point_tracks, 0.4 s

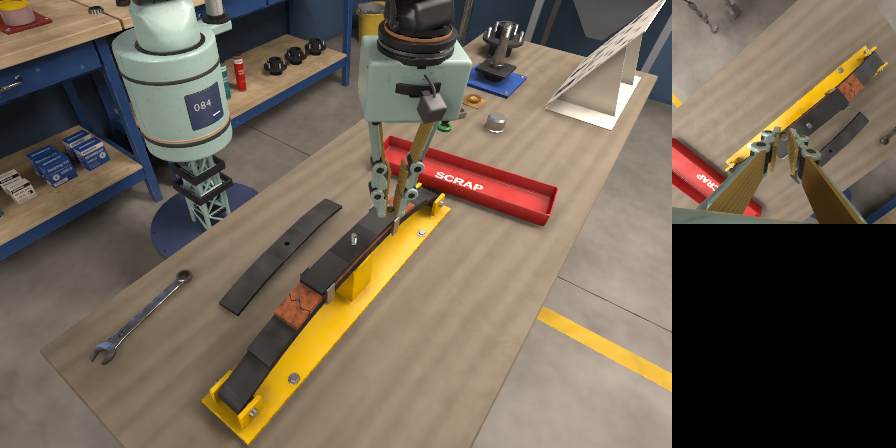R 87 -38 664, -2 71 71, -100 4 -7, 16. Camera 645, 2 -71 -71
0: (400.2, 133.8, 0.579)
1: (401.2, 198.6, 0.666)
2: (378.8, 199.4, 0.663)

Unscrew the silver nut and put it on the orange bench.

0: (442.5, 156.4, 0.638)
1: (434.3, 214.2, 0.722)
2: (422.6, 212.8, 0.724)
